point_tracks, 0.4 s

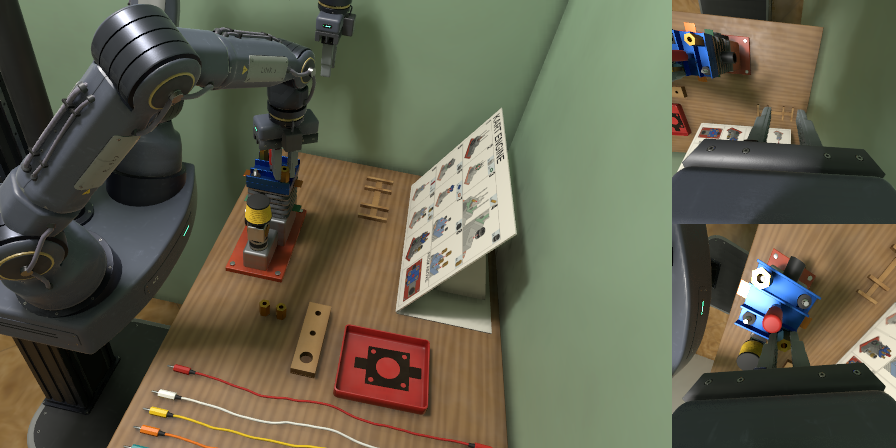R -101 -103 991, -10 73 68, 92 -19 35, 17. L -17 -338 1086, -10 73 67, 18 -65 74, 36. Base. Camera 1623, 10 -73 -68
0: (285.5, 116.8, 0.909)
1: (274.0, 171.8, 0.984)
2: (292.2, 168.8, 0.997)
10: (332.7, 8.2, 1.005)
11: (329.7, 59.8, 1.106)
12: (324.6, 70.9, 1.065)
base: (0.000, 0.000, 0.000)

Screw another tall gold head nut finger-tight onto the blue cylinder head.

0: (286.4, 117.0, 0.909)
1: (278.8, 169.6, 0.990)
2: (289.0, 171.2, 0.990)
10: (332.5, 8.1, 1.004)
11: (329.7, 59.7, 1.106)
12: (324.5, 70.8, 1.065)
